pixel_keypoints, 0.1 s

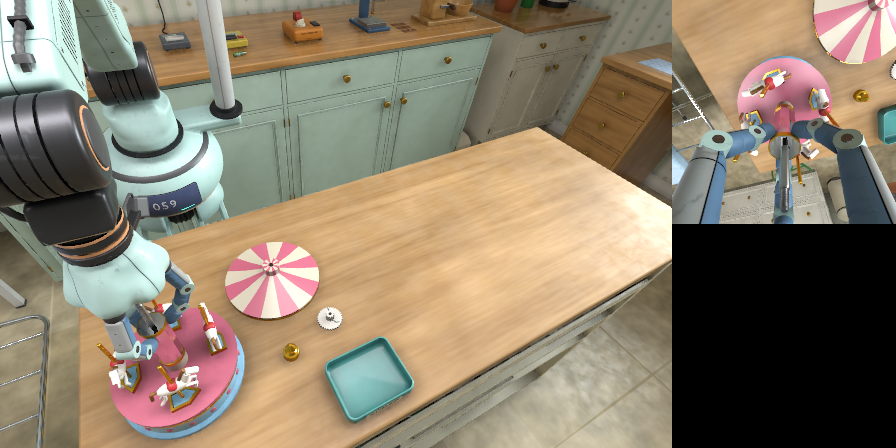R -223 124 431, -3 71 70, 93 29 -25, 26, tips 0 -20 146, 19 8 145, -20 11 146. Base. Camera 548, 3 -70 -71

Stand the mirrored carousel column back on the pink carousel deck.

R278562504301641506337665501t500494500i505504501m495503500 B500500500
